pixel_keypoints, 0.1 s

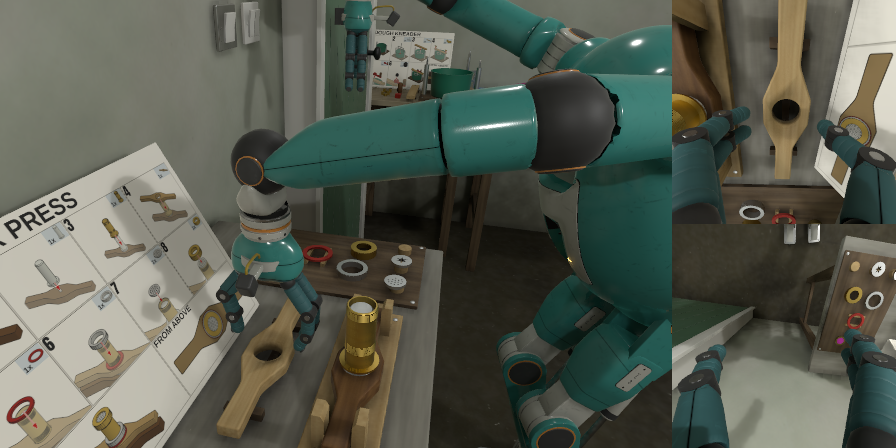R 41 -310 1005, -2 89 45, -5 45 -89, 126, tips 0 -75 146, 12 74 147, -12 74 147. L -88 140 636, -3 89 45, -97 -14 20, 74, tips 0 46 145, 12 -45 147, -12 -45 146. Camera 473, 2 -89 -45

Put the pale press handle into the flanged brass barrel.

R521188500 L431559515399662514468682513t500500500i500500500m500500500
